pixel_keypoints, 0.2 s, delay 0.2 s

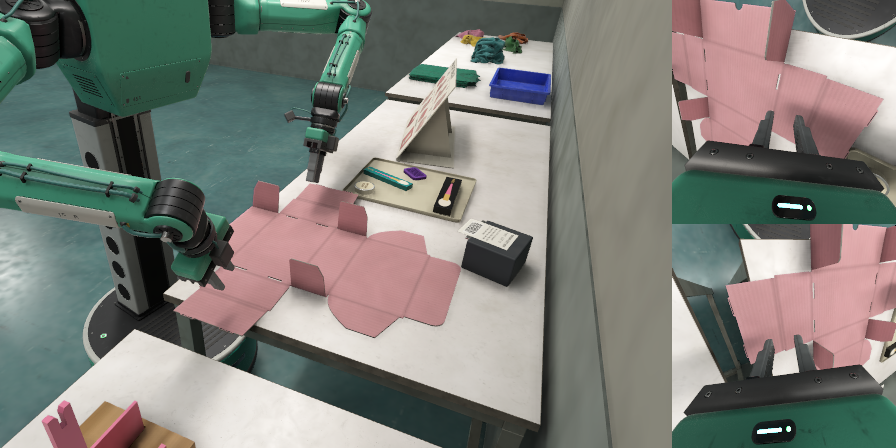R -206 92 839, 12 54 83, 32 -82 48, 30. L -60 -121 1202, -20 98 10, 27 -4 96, 30. Base. Camera 1422, 5 -85 -52

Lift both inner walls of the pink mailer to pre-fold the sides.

R345563455365631460379589464 L492361540486428541480426536 B500500500
